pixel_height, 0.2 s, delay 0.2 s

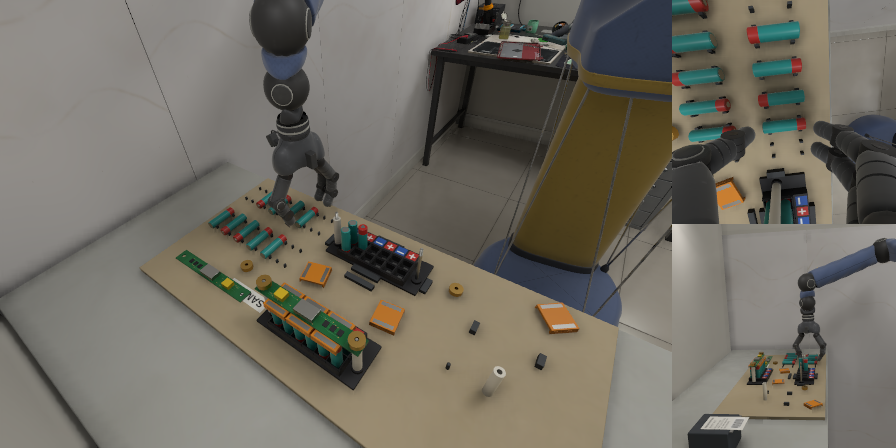R -89 471 576, 2 100 1, 72 -2 69, 75, tips 0 -50 177, 15 48 178, -15 48 178. Base. Camera 529, -3 67 74, 100 5 0

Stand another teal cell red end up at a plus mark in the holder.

R306207053500500500501t500500500i500500500m500500500 B500500500
